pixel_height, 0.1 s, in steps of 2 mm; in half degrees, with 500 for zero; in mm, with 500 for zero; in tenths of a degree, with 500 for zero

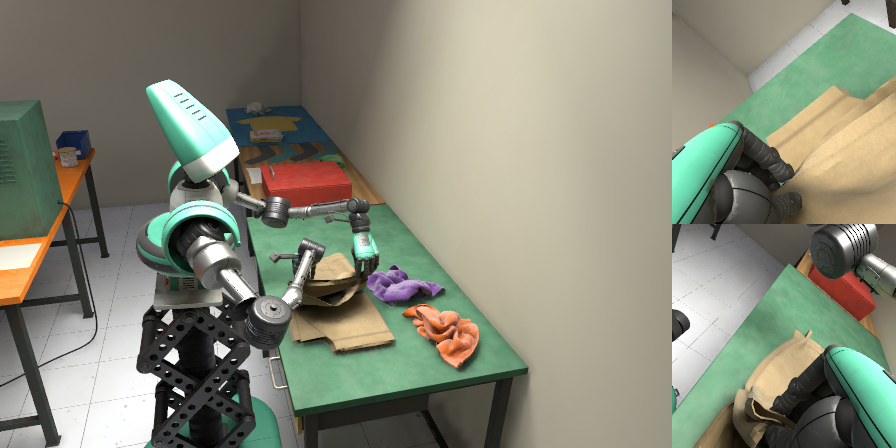R -107 881 1414, -4 99 12, -24 -12 96, 0, tips 15 30 123, 21 45 124, 3 46 125, -13 47 122, -28 49 110. L 84 882 1465, -3 100 7, -24 -8 97, 0, tips 17 -39 124, 22 -54 126, 2 -52 126, -13 -47 121, -28 -49 109. Base. Camera 1841, 0 43 90, 100 -1 0

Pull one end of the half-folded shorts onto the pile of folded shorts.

R299287472500500500499t504533485i498482491m503491495r500500500l500500500 L359280472500500500500t503465481i497522489m502512494r500500500l500500500 B500500500
